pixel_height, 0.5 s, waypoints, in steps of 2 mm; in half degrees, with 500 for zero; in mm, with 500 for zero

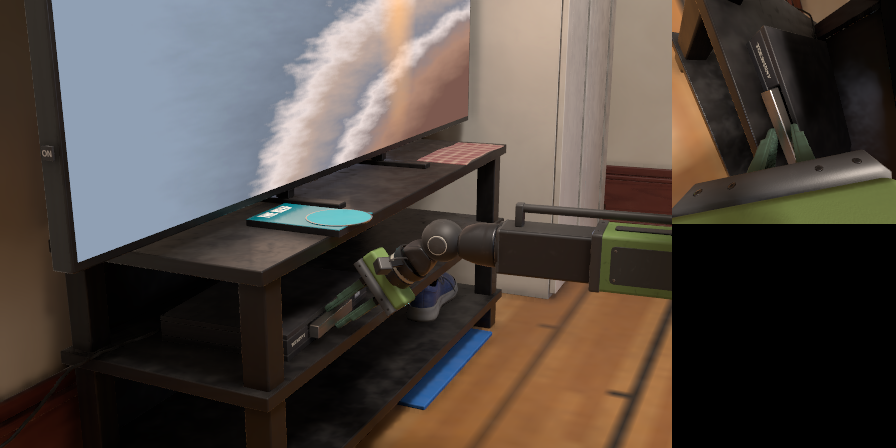R -7 564 1488, -71 63 31, -53 -77 35, 24. Camera 911, 0 25 97, 100 2 0

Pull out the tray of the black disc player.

R345319169499500495499
